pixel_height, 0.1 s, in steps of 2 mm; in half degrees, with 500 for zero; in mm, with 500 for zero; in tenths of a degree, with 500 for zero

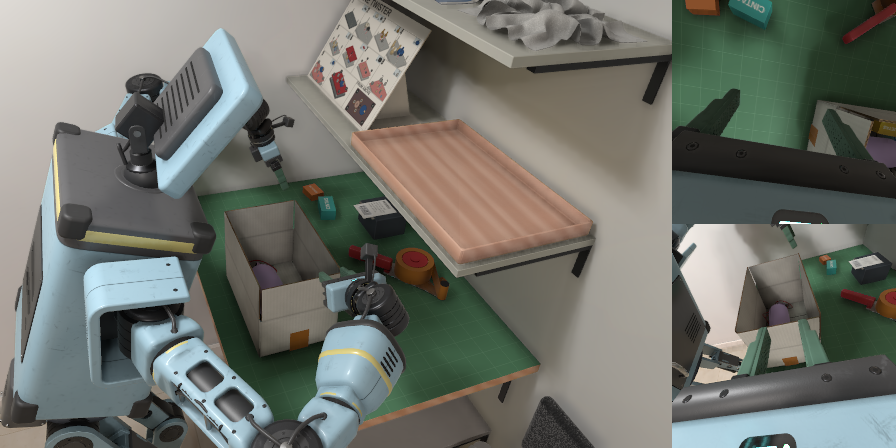R 50 737 863, -37 38 85, 92 0 40, 36. L -101 815 1375, 34 93 11, 34 -1 -94, 103. Base. Camera 1861, 4 58 82, 100 -7 0

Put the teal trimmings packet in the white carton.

R333275562 L284177504501501500500 B500500500
